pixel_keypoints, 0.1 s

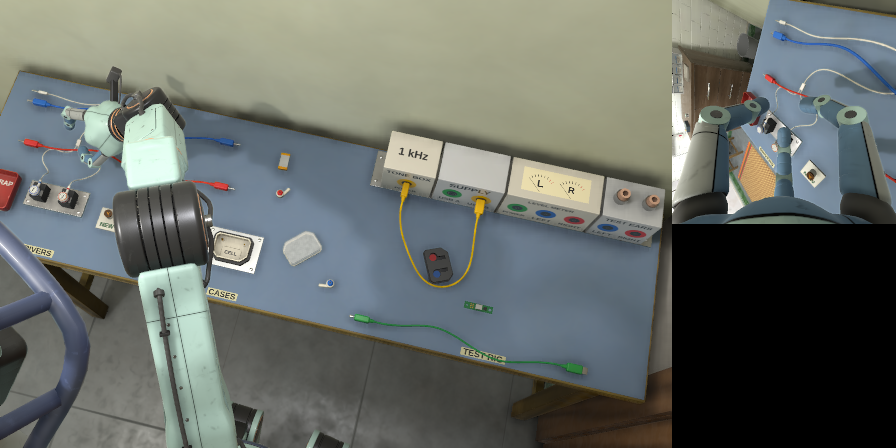R -455 -162 1352, -68 1 73, 63 51 58, 40, tips 0 -28 147, 25 14 146, -24 14 146. Base. Camera 1323, 1 -33 -94

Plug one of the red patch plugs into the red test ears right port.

R253347511207347507239374510t500500499i500500500m500500500 B500500500
